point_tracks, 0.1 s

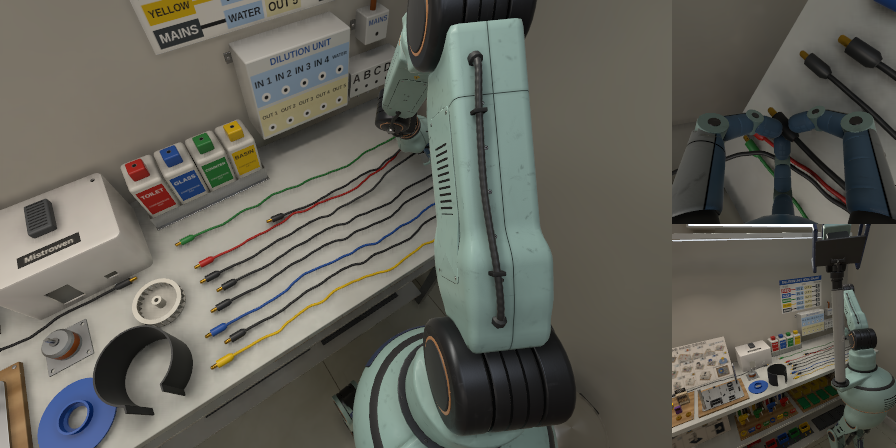R 244 -210 894, 49 11 86, -62 73 26, 11, tips 0 -11 129, 14 6 132, -14 6 133. Base. Head -32 58. Camera 695, 0 -53 -85
0: (411.2, 131.2, 0.790)
1: (427.7, 142.0, 0.890)
2: (419.8, 151.0, 0.898)
3: (0.000, -0.011, 0.129)
4: (0.014, 0.006, 0.132)
5: (-0.014, 0.006, 0.133)
base: (0.000, 0.000, 0.000)
head: (-0.557, 1.011)

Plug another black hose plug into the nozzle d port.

0: (411.4, 130.0, 0.786)
1: (426.5, 141.7, 0.887)
2: (421.5, 147.8, 0.892)
3: (0.000, -0.009, 0.128)
4: (0.003, 0.002, 0.125)
5: (-0.003, 0.002, 0.126)
